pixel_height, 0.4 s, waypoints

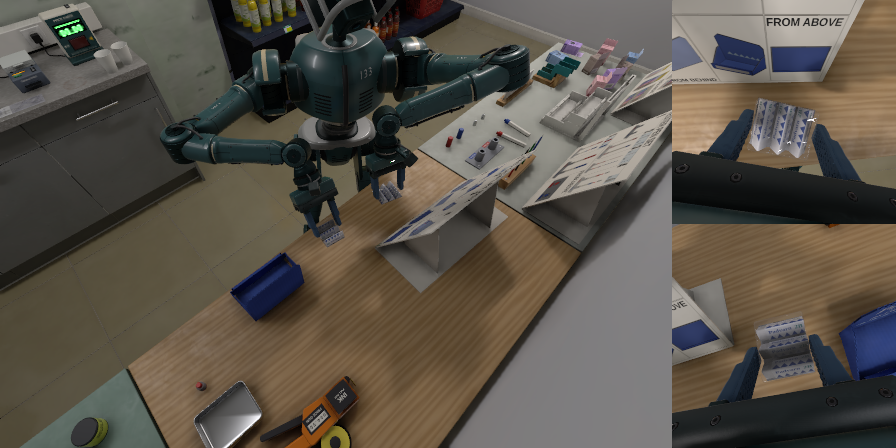R -36 705 477, 32 81 -49, -84 0 -55, 57. L 139 707 605, 12 97 -23, -91 1 -42, 69. Base. Camera 866, -1 82 57, 100 2 0

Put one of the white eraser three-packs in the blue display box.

R322228165500510500494 L378193141499493500494
